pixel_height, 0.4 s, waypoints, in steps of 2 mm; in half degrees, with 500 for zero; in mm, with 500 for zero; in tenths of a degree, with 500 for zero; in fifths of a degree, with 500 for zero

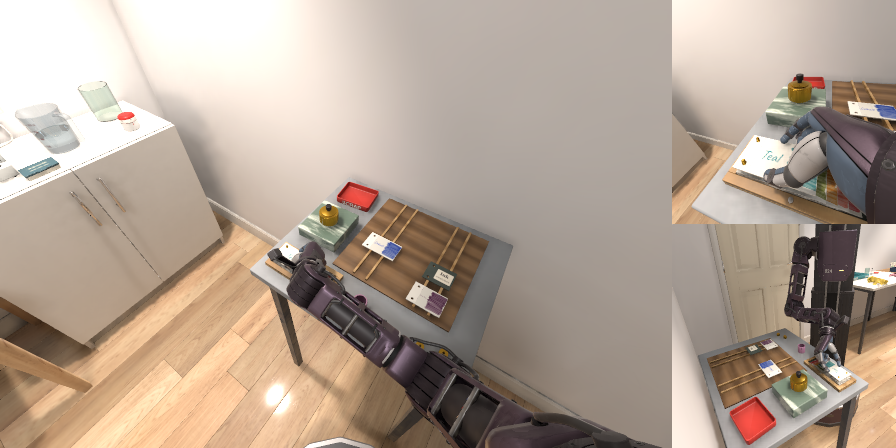R -99 566 422, -57 72 40, 58 1 82, 27, tips 12 11 105, 13 64 105, 5 37 56, -8 35 49, -18 34 45. Base. Head -10 47. Camera 1388, 0 73 69, 100 0 0

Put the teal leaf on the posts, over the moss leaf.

R295258407500500500485t500506500i500495500m500500500r500500500l501500500 B500500500
